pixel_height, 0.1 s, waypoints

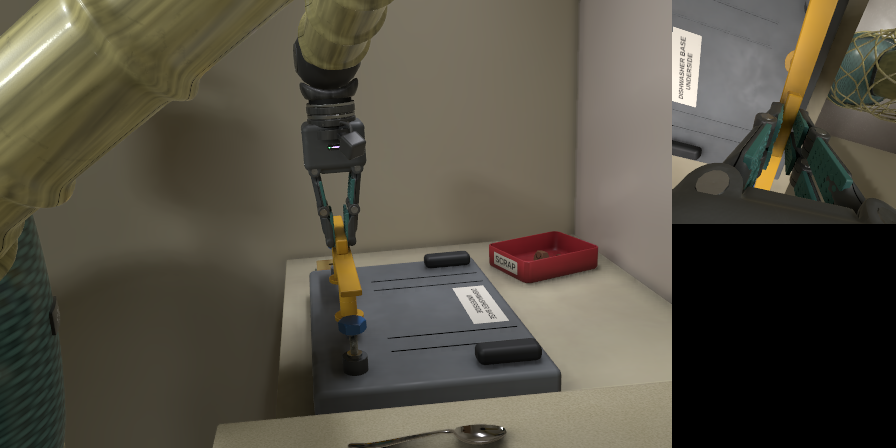R -15 251 871, -1 100 0, -100 -1 -6, 14. Base. Camera 380, -2 27 96, 100 8 0

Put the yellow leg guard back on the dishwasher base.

R339236117500502500486 B500500500
